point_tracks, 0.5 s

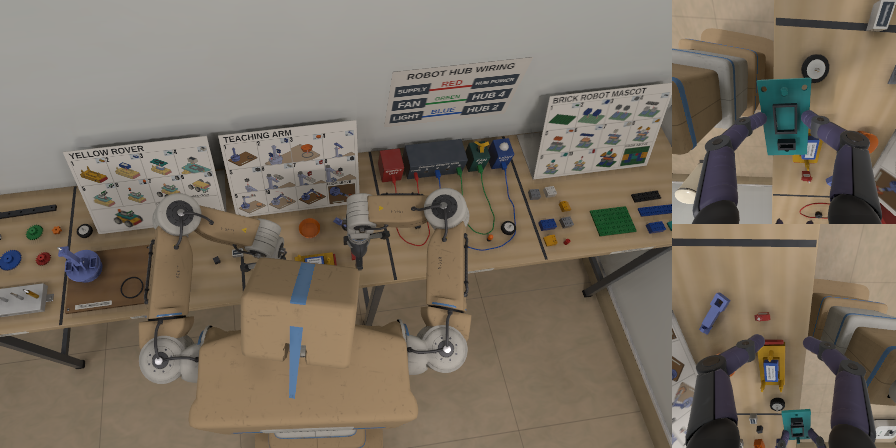R 61 92 1404, 0 42 91, 11 90 -42, 45, tips 0 -31 146, 0 31 146. L -172 158 1386, -1 43 90, -23 -88 42, 40, tips 0 29 146, 0 -28 147. Base. Camera 1437, 1 -42 -91
0: (357.2, 238.1, 1.295)
1: (354.2, 243.9, 1.418)
2: (357.0, 264.2, 1.390)
3: (0.000, -0.031, 0.146)
4: (0.000, 0.031, 0.146)
10: (272.1, 262.3, 1.278)
11: (274.8, 267.3, 1.398)
12: (278.5, 286.4, 1.373)
13: (0.000, 0.029, 0.146)
14: (0.000, -0.028, 0.147)
base: (0.000, 0.000, 0.000)

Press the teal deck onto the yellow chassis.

0: (356.0, 236.2, 1.300)
1: (353.3, 242.4, 1.422)
2: (356.0, 262.6, 1.395)
4: (0.000, 0.031, 0.147)
10: (271.3, 260.1, 1.282)
11: (274.5, 267.9, 1.400)
12: (277.3, 282.1, 1.380)
13: (0.000, -0.009, 0.127)
14: (0.000, 0.024, 0.115)
base: (0.009, -0.049, -0.067)
